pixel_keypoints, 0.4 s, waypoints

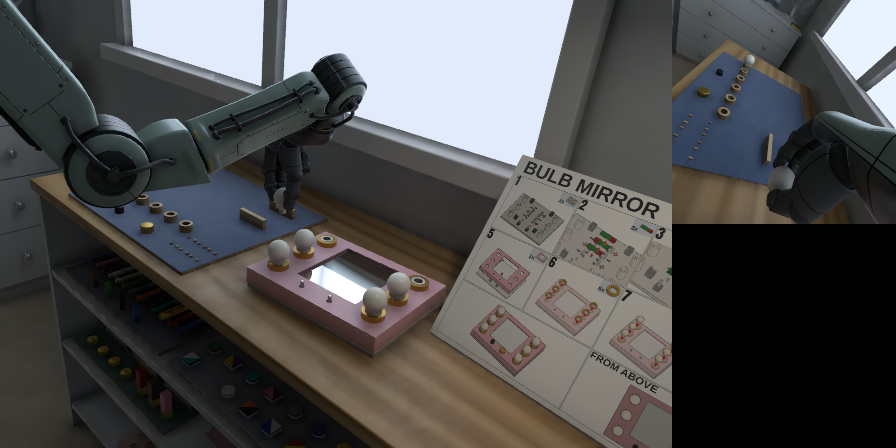R -95 -51 1006, -10 90 43, -46 -42 78, 25, tips 20 33 149, 31 78 150, 8 78 150, -14 52 67. Base. Camera 498, 9 -90 -43

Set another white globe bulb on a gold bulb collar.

R493378469493480478483471463t500514497i499496499m499492497r500500500 B500500500
